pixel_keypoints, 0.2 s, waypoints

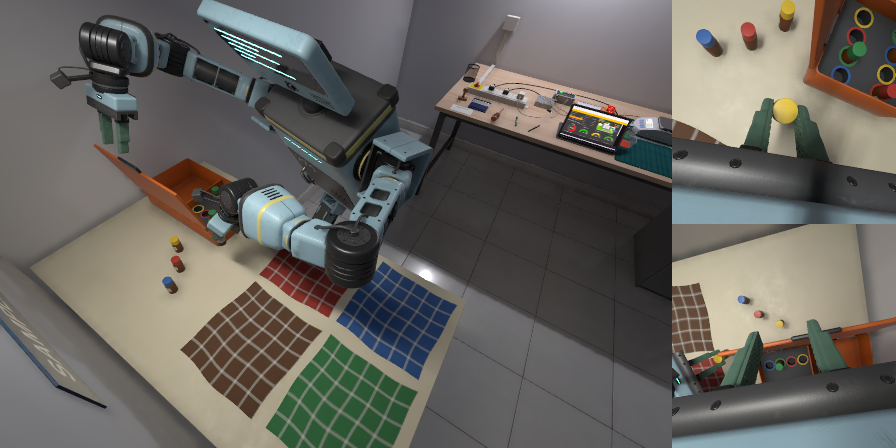R -525 -192 729, -26 84 48, -84 -44 32, 50. L -326 23 857, -51 43 75, 37 -67 64, 24. Base. Camera 831, 6 -67 -74

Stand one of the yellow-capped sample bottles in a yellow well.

R276300499 L401464530394488525387500532 B500500500
